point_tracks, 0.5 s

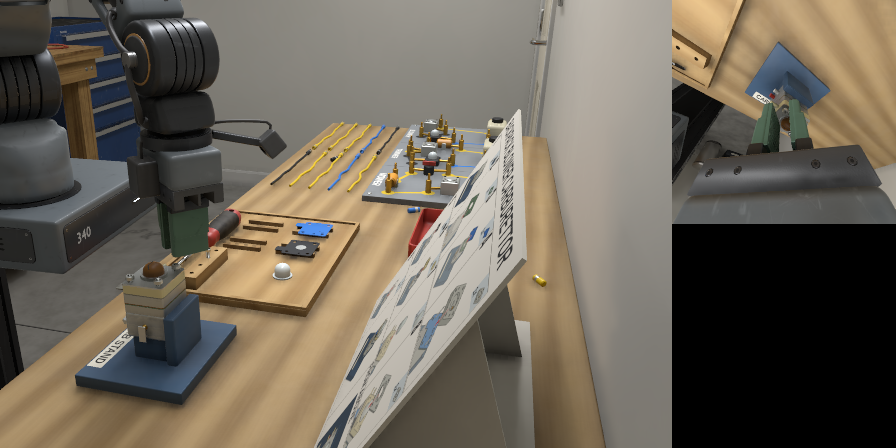R -161 15 685, -1 93 37, 57 31 -76, 16. Base. Camera 1221, 1 -93 -36
0: (174.8, 125.9, 0.641)
1: (176.9, 232.0, 0.699)
2: (190.4, 243.0, 0.672)
base: (0.000, 0.000, 0.000)

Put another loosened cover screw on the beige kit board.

0: (176.0, 138.0, 0.646)
1: (177.9, 242.4, 0.704)
2: (191.4, 253.7, 0.677)
